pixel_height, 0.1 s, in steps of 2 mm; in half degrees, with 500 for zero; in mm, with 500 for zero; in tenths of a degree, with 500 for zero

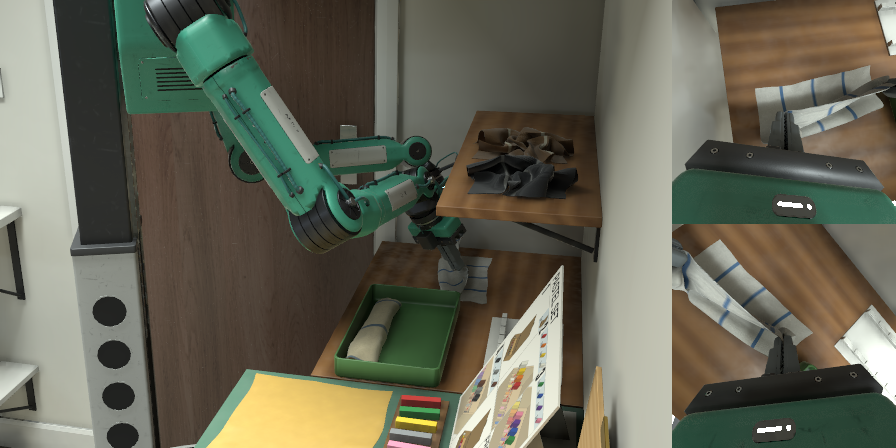R 247 753 1755, 48 87 12, 64 -25 -73, 2. L 270 750 1932, 47 85 -25, -54 5 -84, 2. Base. Camera 1629, 0 35 94, 100 1 0

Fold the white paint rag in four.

R449258443501499504498 L450227444503500503499 B500500500
